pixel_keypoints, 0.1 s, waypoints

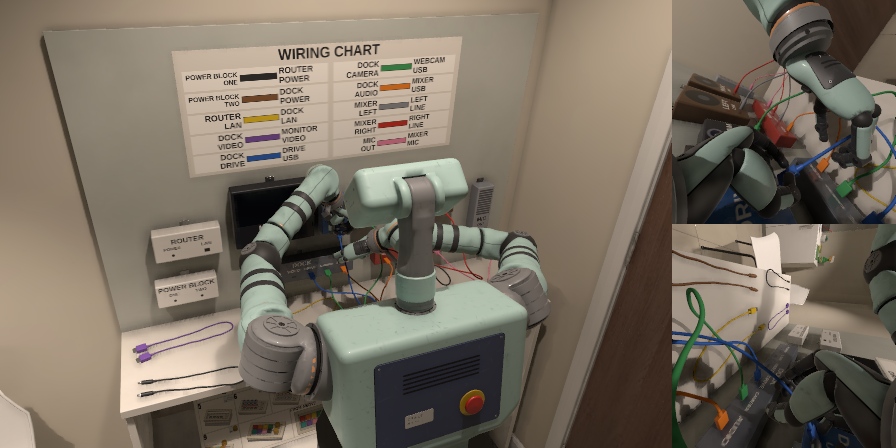R 29 95 1357, -26 25 93, -94 16 -30, 17, tips 12 25 105, 18 55 106, 3 55 105. L 11 30 1377, -26 76 60, -91 2 -42, 2, tips 14 -28 91, 15 -48 93, 5 -38 53. Base. Camera 921, 1 -88 -48

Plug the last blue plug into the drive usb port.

R523536500514548499505551501t500506500i500494500m500495500 L515464499500515501505514498t501488493i502510493m500500500 B500500500
